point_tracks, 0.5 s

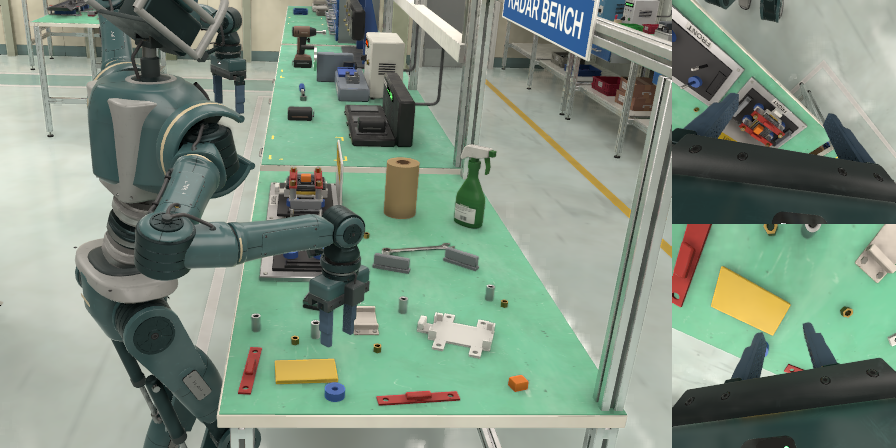R 3 196 1311, -4 92 40, 67 -27 69, 48. L -276 -310 1884, -3 92 39, -56 -34 75, 110. Base. Camera 1619, 3 -92 -39
0: (339.2, 272.5, 1.263)
1: (323.7, 339.2, 1.288)
2: (349.0, 324.8, 1.335)
10: (226.8, 55.9, 1.837)
11: (216.8, 97.6, 1.933)
12: (239.6, 108.4, 1.835)
base: (0.000, 0.000, 0.000)

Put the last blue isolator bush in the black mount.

0: (342.3, 293.3, 1.209)
1: (325.6, 362.3, 1.234)
2: (353.9, 347.5, 1.278)
10: (226.8, 55.7, 1.837)
11: (216.9, 97.5, 1.933)
12: (239.6, 108.2, 1.834)
